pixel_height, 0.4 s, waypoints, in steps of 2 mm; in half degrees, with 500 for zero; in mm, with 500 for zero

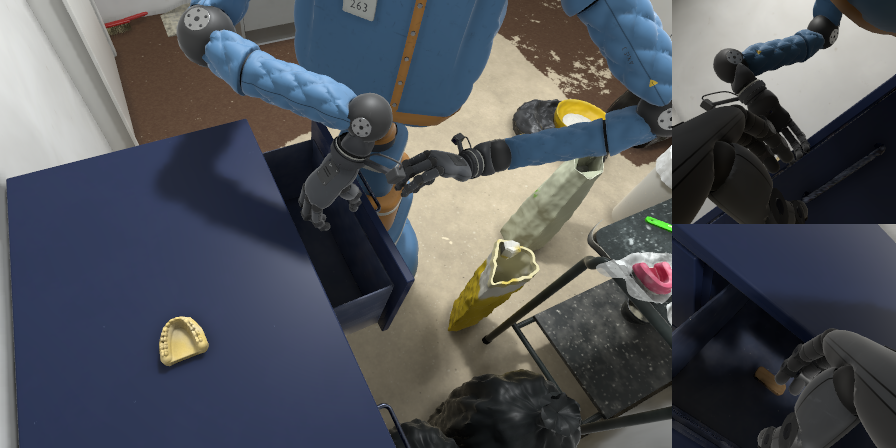R 47 656 436, 27 95 12, -87 30 -39, 46, tips 17 15 124, 26 78 125, 6 78 125, -15 78 121. L 188 686 532, -75 57 -33, 52 82 23, 40, tips 16 -19 123, 26 -75 124, 6 -75 125, -15 -75 121. Camera 1632, 6 85 53, 100 -7 0

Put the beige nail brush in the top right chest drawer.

R341188529503500495501t500500500i500501500m500500500r500500500 L403184473t500501500i500500500m500500500r500500500
